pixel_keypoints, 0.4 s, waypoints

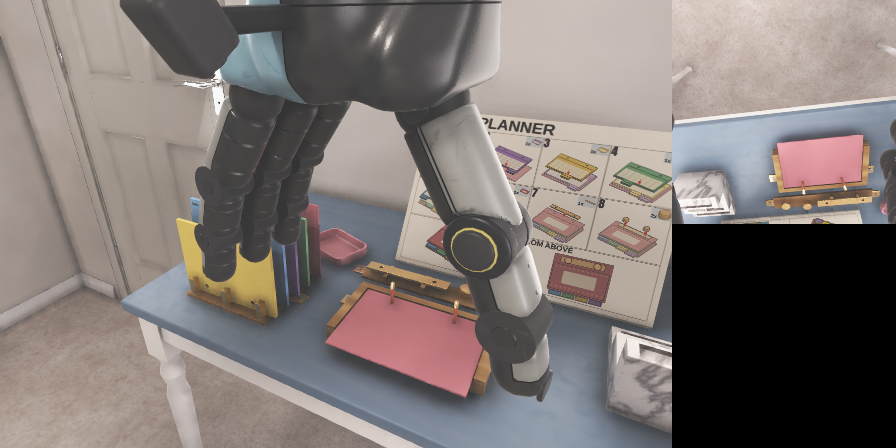R 13 32 245, 2 89 46, -77 -28 57, 152, tips 0 -92 176, 30 90 178, 0 90 178, -30 90 178. Base. Camera 450, -2 -89 -46

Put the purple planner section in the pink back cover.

B510500500
